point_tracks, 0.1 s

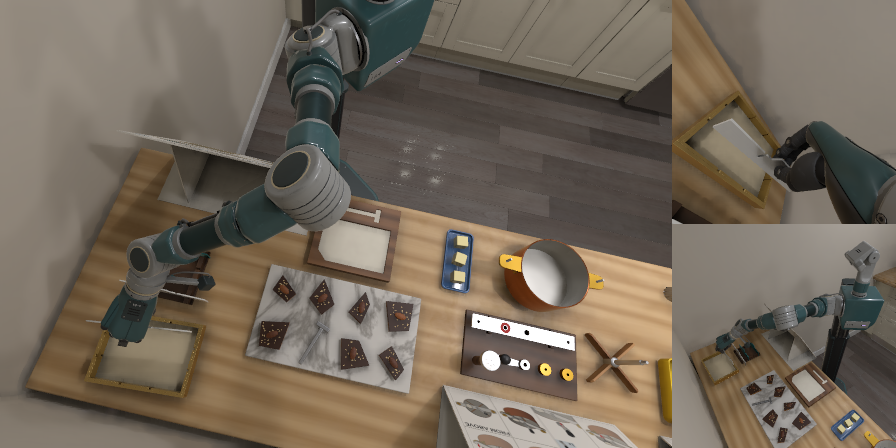R -420 212 754, -51 32 80, -15 88 -45, 0, tips 15 40 124, 25 52 125, 6 55 125, -10 41 57, -22 41 52. Base. Camera 935, 7 -35 -93
0: (138.3, 318.6, 0.658)
1: (135.8, 319.7, 0.758)
2: (132.0, 329.4, 0.749)
3: (0.015, 0.040, 0.124)
4: (0.025, 0.052, 0.125)
5: (0.006, 0.055, 0.125)
6: (-0.010, 0.041, 0.057)
7: (-0.022, 0.041, 0.052)
base: (0.000, 0.000, 0.000)

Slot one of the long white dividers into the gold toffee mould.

0: (130.2, 348.1, 0.645)
1: (128.7, 345.6, 0.745)
2: (124.9, 355.8, 0.736)
3: (0.017, 0.058, 0.118)
4: (0.022, 0.043, 0.122)
5: (0.006, 0.047, 0.121)
6: (-0.010, 0.042, 0.057)
7: (-0.022, 0.042, 0.050)
